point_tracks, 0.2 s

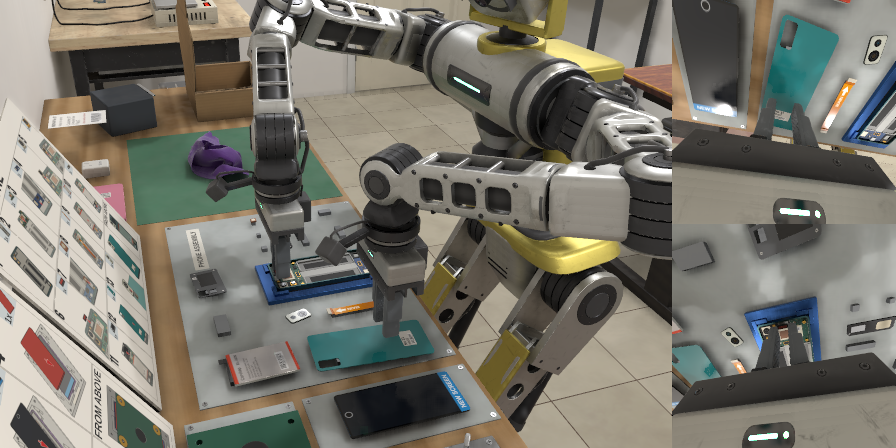R -83 63 1021, 0 87 50, -31 -48 83, 13. L 65 124 882, 0 87 50, -31 -48 82, 23. Base. Camera 596, 0 -87 -50
0: (276.8, 194.0, 0.961)
1: (282.6, 270.9, 1.007)
2: (277.3, 259.2, 1.034)
10: (389.0, 239.8, 0.822)
11: (379.2, 309.1, 0.899)
12: (391.3, 328.7, 0.864)
base: (0.000, 0.000, 0.000)

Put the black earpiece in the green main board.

0: (276.8, 195.9, 0.962)
1: (282.3, 272.2, 1.009)
2: (277.4, 261.3, 1.034)
10: (389.1, 239.6, 0.821)
11: (379.2, 308.9, 0.899)
12: (391.3, 328.6, 0.864)
